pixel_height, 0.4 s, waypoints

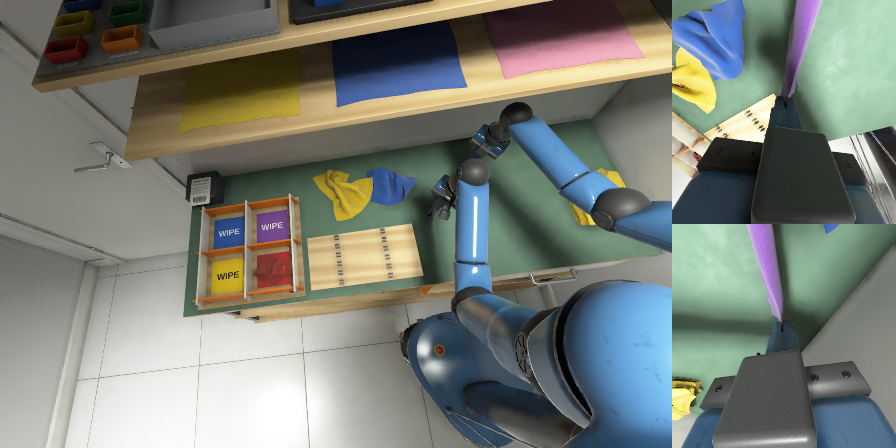R 360 903 595, -16 98 14, -76 -21 62, 3. L 226 904 430, -16 98 13, 76 21 -61, 3. Base. Camera 1044, -10 92 38, 99 11 0

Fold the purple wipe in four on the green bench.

R474157137502499501500 L439204136502500501499 B500500500
